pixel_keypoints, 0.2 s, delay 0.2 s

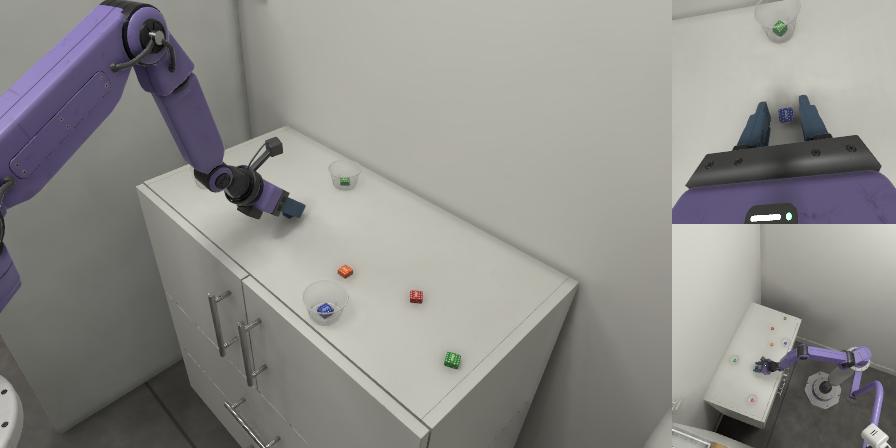R -93 -38 1019, 48 20 85, 75 40 -52, 42. Camera 1415, 0 -79 -61

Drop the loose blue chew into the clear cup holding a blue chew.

R414448501446466495459477508
